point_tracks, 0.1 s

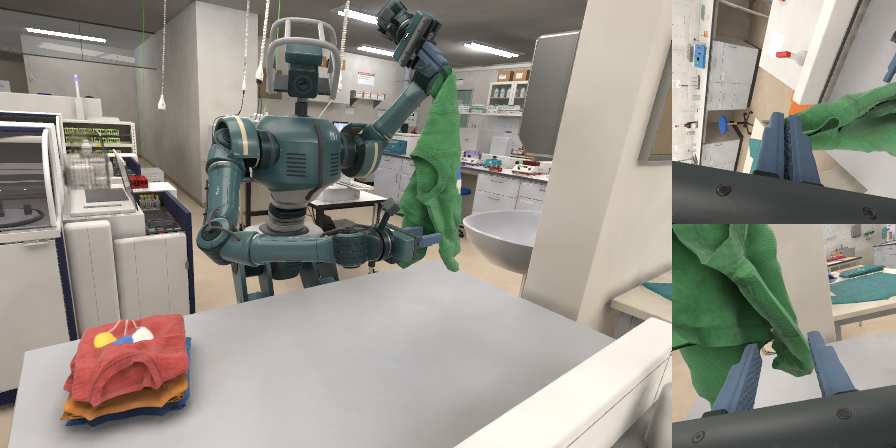R 200 24 828, 83 -11 55, 55 27 -79, 44. L 223 -343 803, 42 76 -49, -41 64 65, 3. Base. Camera 1292, 6 -96 -27
0: (384.4, 241.4, 0.763)
1: (415.1, 229.9, 0.853)
2: (436.5, 238.2, 0.803)
10: (409.8, 34.6, 0.862)
11: (435.9, 68.3, 0.810)
12: (442.2, 58.4, 0.795)
base: (0.000, 0.000, 0.000)

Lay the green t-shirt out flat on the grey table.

0: (392.6, 240.2, 0.774)
1: (422.2, 229.0, 0.865)
2: (443.6, 237.1, 0.815)
10: (409.8, 34.6, 0.862)
11: (436.1, 68.0, 0.810)
12: (442.0, 58.6, 0.796)
